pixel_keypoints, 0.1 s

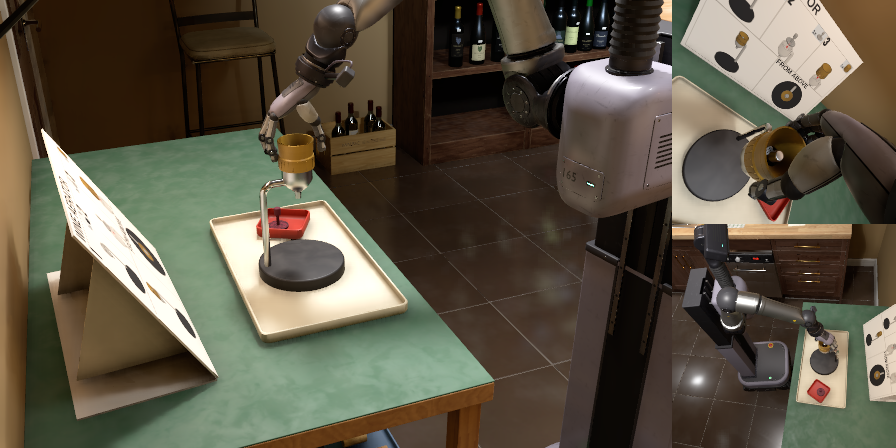R -63 -120 1216, 18 87 45, -98 19 0, 64, tips 13 1 104, 18 77 105, 3 78 106, -10 78 102. Base. Camera 666, -3 -89 -45

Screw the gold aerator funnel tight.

R446282494481374512438399488t500499500i500501500m500500500r500500500 B500500500
